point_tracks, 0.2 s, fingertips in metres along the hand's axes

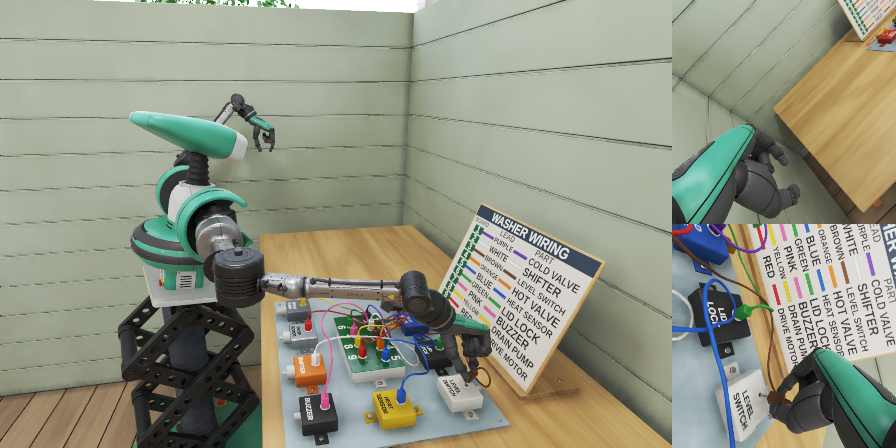R 267 292 767, 27 96 -2, 77 -20 61, 3, tips 17 34 125, 16 58 126, 7 45 63, -10 43 57, -22 42 52. L -297 -317 1629, 0 95 31, -100 0 2, 16, tips 15 -25 124, 16 -68 125, 7 -43 74, -10 -40 65, -21 -39 60. Base. Camera 594, 0 -95 -32
0: (452.5, 311.5, 0.770)
1: (466.2, 372.6, 0.760)
2: (472.6, 367.6, 0.774)
3 thumb: (0.017, 0.034, 0.125)
4 index: (0.016, 0.058, 0.126)
5 middle: (0.007, 0.045, 0.063)
6 ring: (-0.010, 0.043, 0.057)
7 little: (-0.022, 0.042, 0.052)
10: (262.7, 118.3, 1.592)
11: (260.2, 147.8, 1.629)
12: (268.6, 147.8, 1.629)
13 thumb: (0.015, -0.025, 0.124)
14 index: (0.016, -0.068, 0.125)
15 middle: (0.007, -0.043, 0.074)
16 ring: (-0.010, -0.040, 0.065)
17 little: (-0.021, -0.039, 0.060)
base: (0.000, 0.000, 0.000)

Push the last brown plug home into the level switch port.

0: (453.8, 313.5, 0.769)
1: (468.0, 374.2, 0.760)
2: (473.5, 369.8, 0.773)
3 thumb: (0.018, 0.042, 0.122)
4 index: (0.017, 0.049, 0.123)
7 little: (-0.021, 0.042, 0.051)
10: (262.6, 118.3, 1.592)
11: (260.2, 147.8, 1.629)
12: (268.5, 147.8, 1.629)
13 thumb: (0.016, -0.026, 0.124)
14 index: (0.015, -0.069, 0.125)
15 middle: (0.006, -0.043, 0.074)
